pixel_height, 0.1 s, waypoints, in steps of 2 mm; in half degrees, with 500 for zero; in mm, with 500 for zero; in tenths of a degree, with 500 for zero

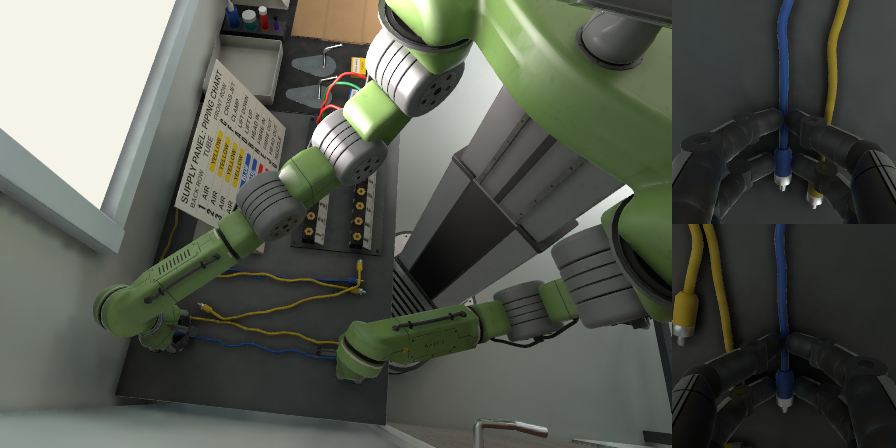R -331 960 129, 5 100 -2, -18 -1 -98, 0, tips 18 -7 148, 18 9 148, -18 14 146, -18 -14 146. L 56 961 73, -5 100 0, 11 0 99, 0, tips 18 7 148, 18 -8 148, -18 -13 146, -18 13 146. Base. Camera 1776, 3 92 39, 100 -3 0

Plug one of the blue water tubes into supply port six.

R179332405500500499499t500516492i500478488m500481492r500519492 L348358406500500499501t500463472i500548458m500545466r500455466 B500500501
